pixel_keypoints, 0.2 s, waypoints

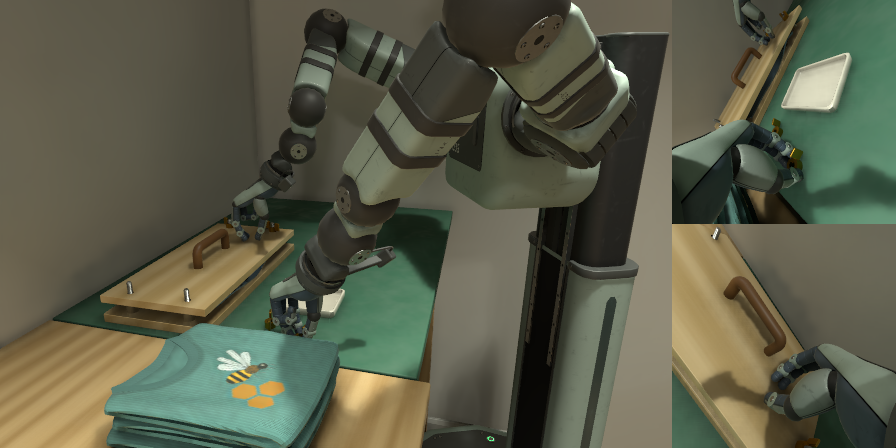R -167 21 955, 1 95 32, -99 -3 14, 13, tips 13 27 104, 20 52 106, 5 52 105, -8 34 56. L -51 158 695, 0 95 31, 75 20 -63, 8, tips 12 -28 105, 20 -48 106, 5 -48 105, -8 -34 51. Base. Camera 378, -1 -95 -31

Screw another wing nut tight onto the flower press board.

R411426500423515500407514500t500500500i500500499m500500501r500500501 L460515484468638489458631482t503483494i498510497m500506497r500499497 B500500500
